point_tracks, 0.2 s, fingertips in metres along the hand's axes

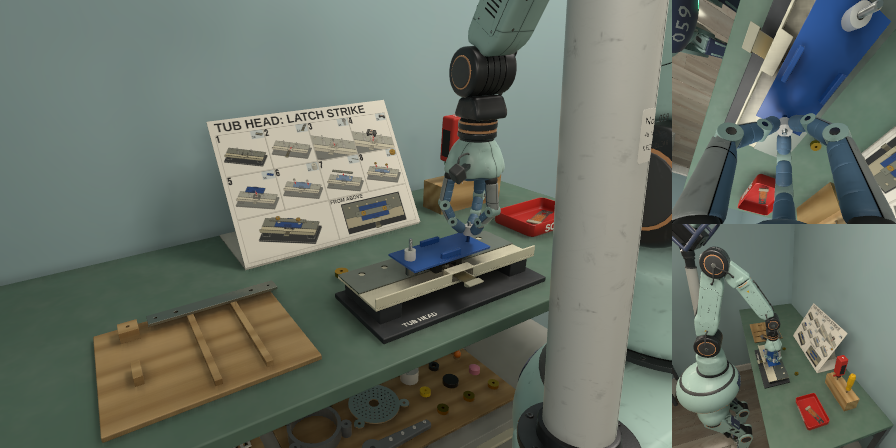R 230 1 790, 4 92 39, -48 -33 82, 12, tips 0 -13 146, 13 7 146, -12 7 146. Base. Camera 422, -4 -92 -39
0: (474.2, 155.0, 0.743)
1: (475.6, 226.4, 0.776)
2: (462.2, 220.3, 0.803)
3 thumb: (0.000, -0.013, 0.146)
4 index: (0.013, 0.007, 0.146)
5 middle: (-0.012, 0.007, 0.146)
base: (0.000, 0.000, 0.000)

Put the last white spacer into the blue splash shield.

0: (473.8, 161.6, 0.747)
1: (472.5, 231.2, 0.786)
2: (464.2, 227.2, 0.802)
3 thumb: (0.000, -0.006, 0.143)
4 index: (0.003, 0.002, 0.141)
5 middle: (-0.003, 0.002, 0.141)
